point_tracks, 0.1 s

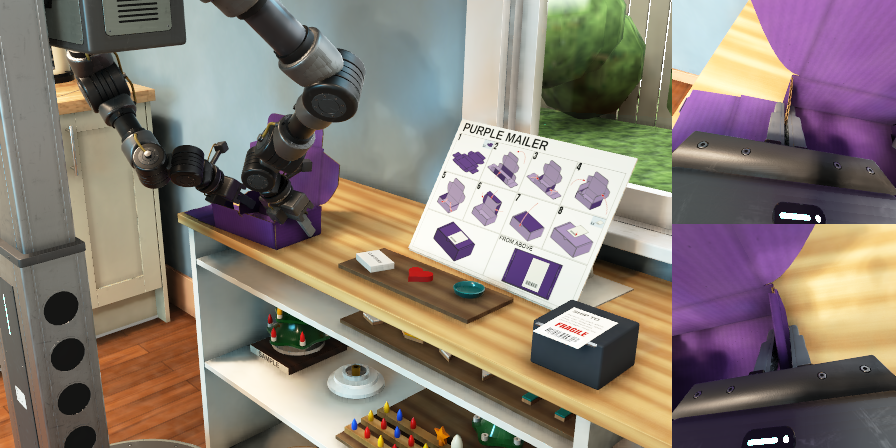R -68 11 1768, 42 60 68, 73 23 -64, 17. L -211 -51 1907, 57 37 73, 70 23 -67, 2. Base. Camera 634, -1 -94 -34
0: (279.6, 194.4, 1.686)
1: (298.8, 226.0, 1.780)
2: (310.3, 229.8, 1.756)
10: (213.5, 181.5, 1.819)
11: (250.5, 202.8, 1.900)
12: (244.7, 200.8, 1.914)
base: (0.000, 0.000, 0.000)

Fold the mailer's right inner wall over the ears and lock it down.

0: (281.8, 193.2, 1.690)
1: (300.3, 226.3, 1.782)
2: (311.6, 230.0, 1.758)
10: (214.5, 184.2, 1.824)
11: (251.6, 203.9, 1.905)
12: (246.3, 202.1, 1.919)
